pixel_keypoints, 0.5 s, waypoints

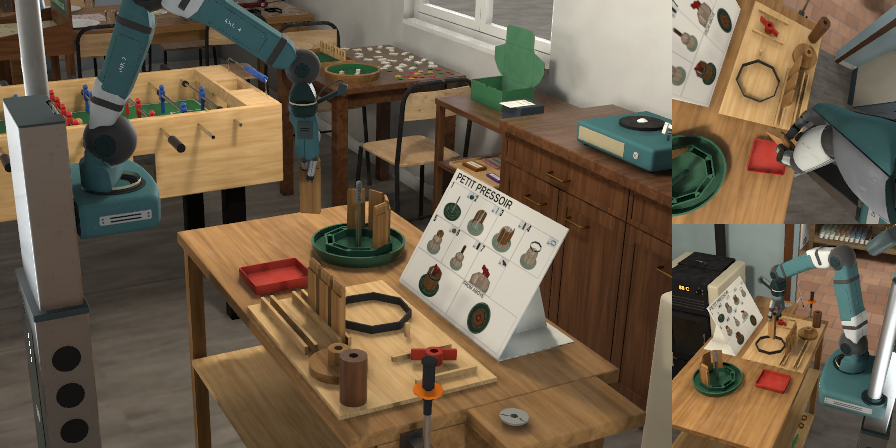R -55 -127 2274, 3 52 85, -4 85 -52, 0, tips 17 52 116, 16 76 108, 6 39 64. Base. Camera 1882, 0 -93 -37

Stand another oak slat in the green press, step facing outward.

R500348539473395525478405528t501510494i500497500m500500501 B500500500
